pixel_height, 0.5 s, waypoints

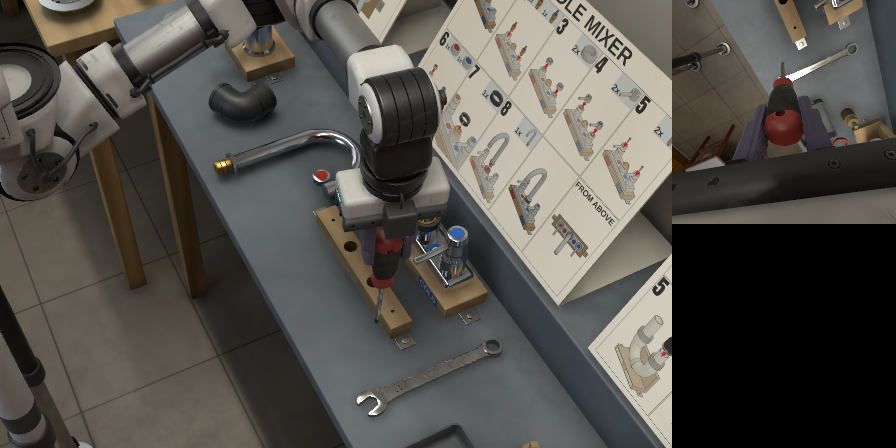R 59 851 665, -1 100 2, 98 1 21, 31. Base. Camera 1108, 0 77 64, 100 0 0

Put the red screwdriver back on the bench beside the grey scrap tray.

R377320221498615501469 B499500500
